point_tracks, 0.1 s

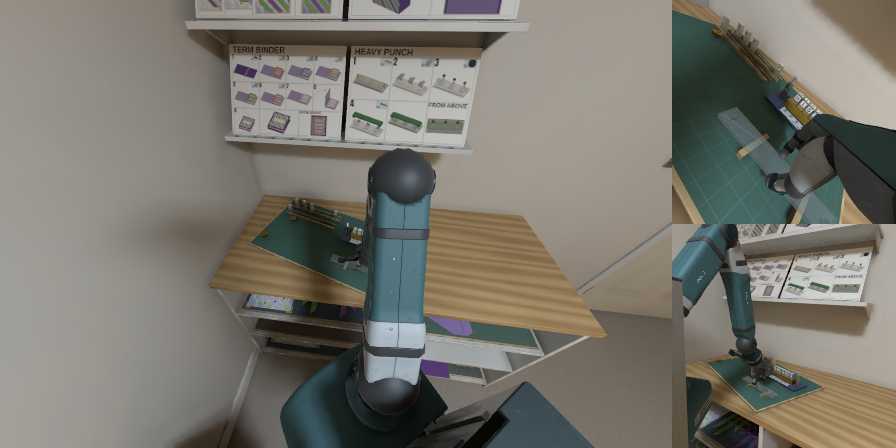R 89 161 893, -9 71 69, 17 -68 72, 15, tips 15 26 124, 15 68 125, 7 44 69. Base. Head -30 43. Camera 770, 0 -73 -69
0: (362.8, 243.7, 0.810)
1: (356.9, 266.8, 0.881)
2: (357.8, 259.8, 0.906)
3: (0.015, 0.026, 0.124)
4: (0.015, 0.068, 0.125)
5: (0.007, 0.044, 0.069)
base: (0.000, 0.000, 0.000)
head: (-0.518, 0.759)

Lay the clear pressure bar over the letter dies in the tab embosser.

0: (363.7, 239.0, 0.800)
1: (357.9, 261.2, 0.876)
2: (358.3, 257.2, 0.891)
3: (0.017, 0.046, 0.119)
4: (0.018, 0.049, 0.120)
5: (0.007, 0.044, 0.066)
